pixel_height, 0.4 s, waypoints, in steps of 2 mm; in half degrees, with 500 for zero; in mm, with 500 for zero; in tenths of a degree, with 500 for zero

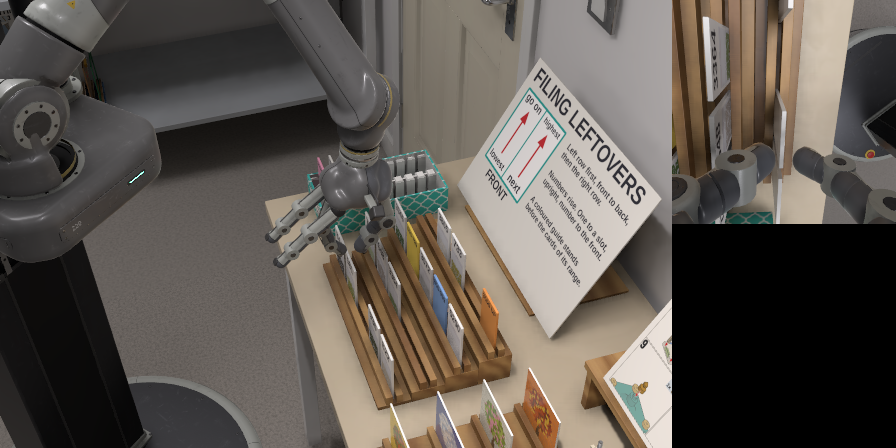R -27 1028 1103, -11 99 -2, -96 -11 -27, 12, tips 0 -19 175, 30 125 157, 0 17 178, -30 125 157. Base. Camera 1946, -3 67 75, 100 5 0

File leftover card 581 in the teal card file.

R350256446499500500501t500500500i500499501m500500500r500499501 B500500500
